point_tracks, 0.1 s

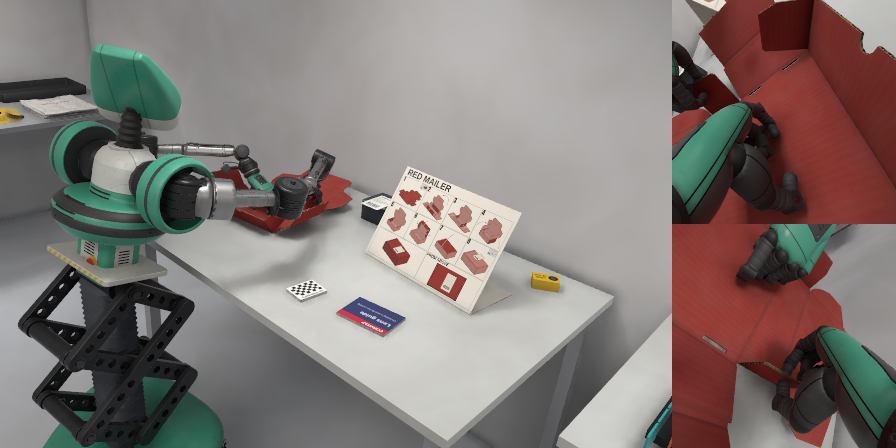R -76 -71 2073, 25 78 57, -71 -26 66, 0, tips 17 36 106, 19 51 108, 6 46 67, -10 42 57, -22 41 52. L -265 -38 2100, -6 90 42, -83 -28 48, 30, tips 16 -16 107, 16 -78 107, 6 -44 74, -10 -40 66, -21 -39 60. Base. Camera 858, 6 -91 -42
0: (303.7, 174.1, 2.004)
1: (315.1, 203.3, 2.066)
2: (311.2, 202.0, 2.079)
3: (0.017, 0.036, 0.106)
4: (0.019, 0.051, 0.108)
5: (0.006, 0.046, 0.067)
6: (-0.010, 0.042, 0.057)
7: (-0.022, 0.041, 0.052)
10: (260.6, 180.5, 2.049)
11: (254.9, 210.2, 2.112)
12: (265.7, 214.1, 2.088)
13: (0.016, -0.016, 0.107)
14: (0.016, -0.078, 0.107)
15: (0.006, -0.044, 0.074)
16: (-0.010, -0.040, 0.066)
17: (-0.021, -0.039, 0.060)
base: (0.000, 0.000, 0.000)

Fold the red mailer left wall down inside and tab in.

0: (299.6, 175.7, 1.992)
1: (312.4, 204.0, 2.057)
2: (308.5, 202.7, 2.070)
3: (0.020, 0.056, 0.094)
4: (0.023, 0.034, 0.094)
5: (0.006, 0.046, 0.064)
6: (-0.011, 0.043, 0.056)
7: (-0.021, 0.041, 0.051)
10: (260.7, 185.7, 2.058)
11: (253.4, 214.6, 2.123)
12: (265.5, 219.3, 2.096)
13: (0.017, -0.014, 0.107)
14: (0.014, -0.088, 0.112)
